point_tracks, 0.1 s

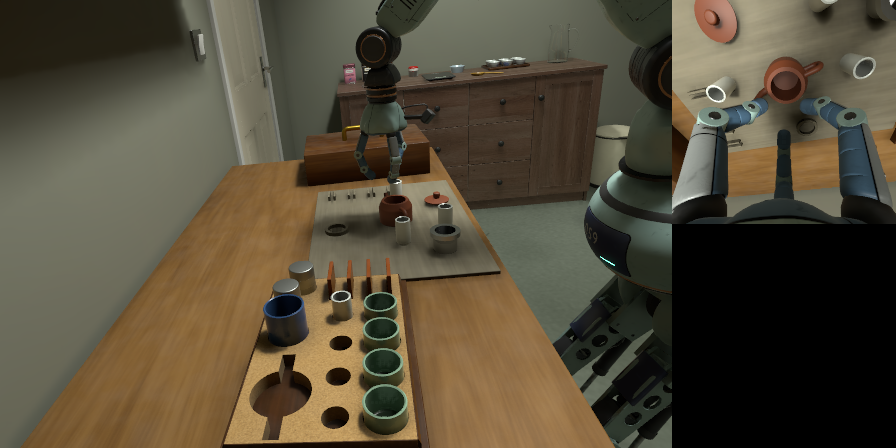R 106 -109 981, 10 91 41, -68 36 -64, 43, tips 0 -29 147, 25 15 147, -26 15 147. Base. Camera 437, -11 -90 -41
0: (381.7, 114.9, 0.931)
1: (393.7, 167.4, 1.001)
2: (375.6, 176.0, 0.961)
3: (0.000, -0.029, 0.147)
4: (0.025, 0.015, 0.147)
5: (-0.026, 0.015, 0.147)
base: (0.000, 0.000, 0.000)

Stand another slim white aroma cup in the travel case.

0: (386.7, 115.4, 0.981)
1: (397.8, 165.2, 1.051)
2: (380.6, 173.5, 1.011)
4: (0.025, 0.015, 0.146)
5: (-0.026, 0.014, 0.147)
